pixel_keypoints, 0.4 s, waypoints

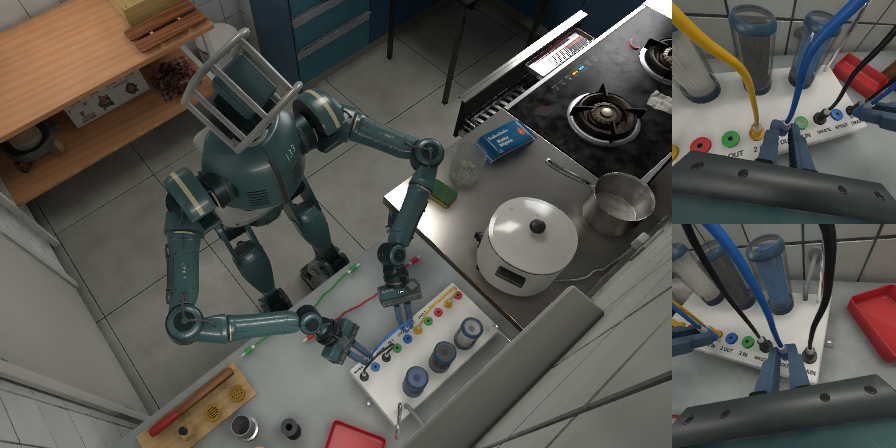R 81 363 1309, 72 58 38, -42 80 -42, 12. L 195 281 1351, 22 96 19, -97 23 -7, 14. Base. Camera 1424, -5 -49 -87

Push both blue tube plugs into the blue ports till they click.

R503671504536698502533709506 L562599501567660500573657500 B500500500
